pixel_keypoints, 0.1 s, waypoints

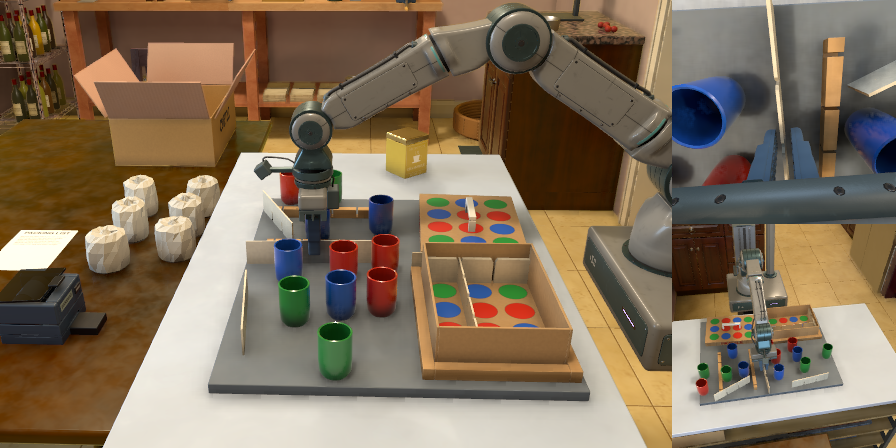R -39 38 1262, 1 90 43, -1 -43 90, 14. Base. Camera 632, 0 -90 -43

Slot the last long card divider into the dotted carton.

R476438500478536502478525498 B500500500
